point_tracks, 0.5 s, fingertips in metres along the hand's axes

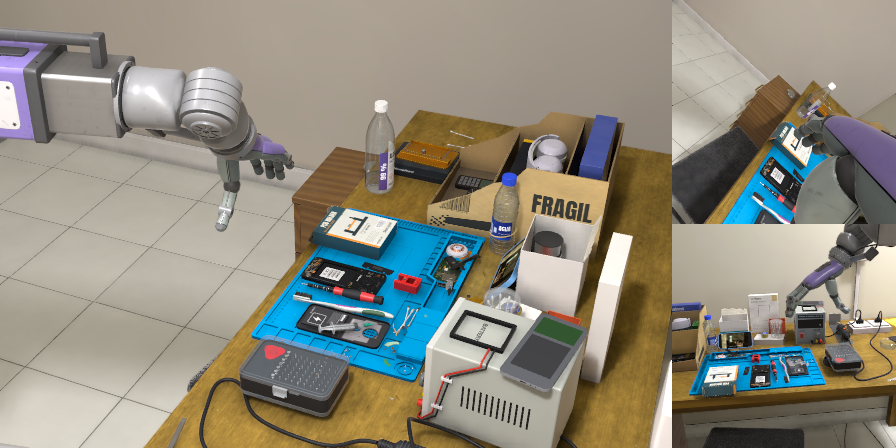R -129 -33 1274, -1 84 54, 31 -51 80, 93, tips 15 -28 113, 21 120 108, 4 122 112, -13 120 110, -29 115 88. Camera 881, 0 -84 -54
0: (239.0, 121.9, 1.209)
1: (226.3, 219.8, 1.228)
2: (258.1, 180.2, 1.319)
3 thumb: (0.015, -0.028, 0.113)
4 index: (0.021, 0.120, 0.108)
5 middle: (0.004, 0.122, 0.112)
6 ring: (-0.013, 0.120, 0.110)
7 little: (-0.029, 0.115, 0.088)

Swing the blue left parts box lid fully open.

0: (287.7, 122.9, 1.313)
1: (267.9, 211.1, 1.337)
2: (309.9, 178.5, 1.418)
3 thumb: (0.016, -0.002, 0.124)
4 index: (0.021, 0.101, 0.117)
5 middle: (0.004, 0.107, 0.120)
6 ring: (-0.013, 0.111, 0.116)
7 little: (-0.028, 0.108, 0.095)
